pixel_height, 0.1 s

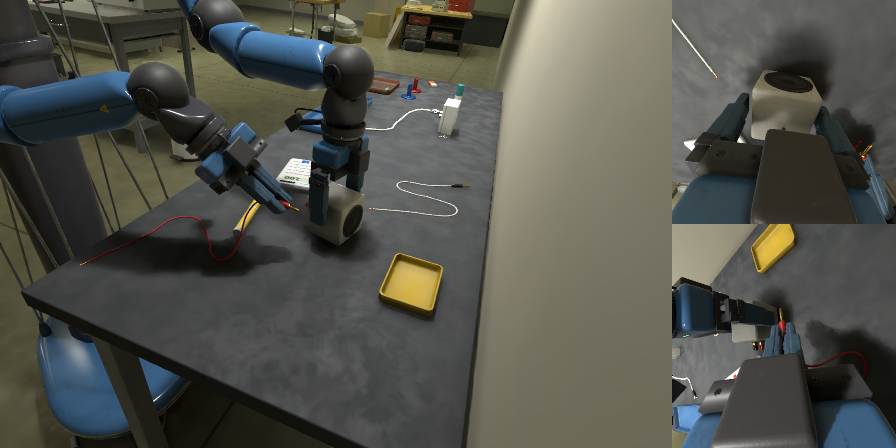R -64 314 512, 72 69 -4, -47 45 -76, 8. L 29 350 575, 1 100 0, -58 1 -81, 94. Base. Camera 406, 5 56 83, 100 -8 0

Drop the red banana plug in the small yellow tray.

R295213090496498503492 L338185093500500500500 B500500500
